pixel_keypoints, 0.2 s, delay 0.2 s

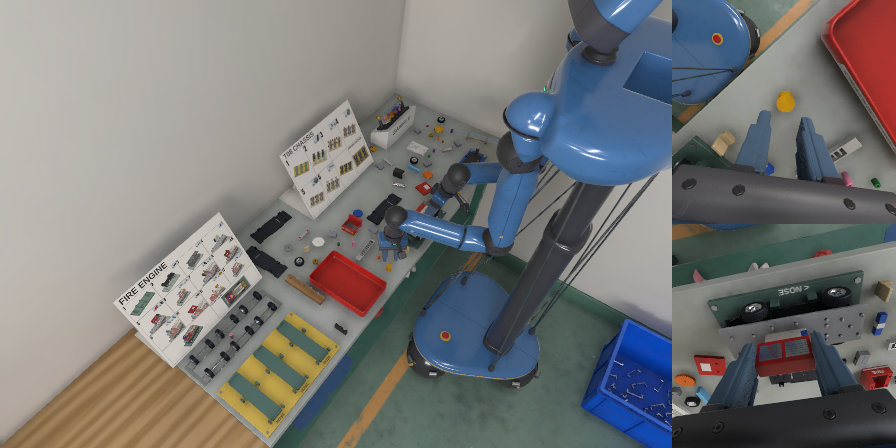R 362 -58 1745, -21 48 85, -61 62 -50, 55. L 194 117 1671, 0 62 78, -100 4 -3, 29. Base. Camera 1444, 0 -62 -78

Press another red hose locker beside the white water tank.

R608451501599470499590485502 L556517500546548500559547500 B500500500
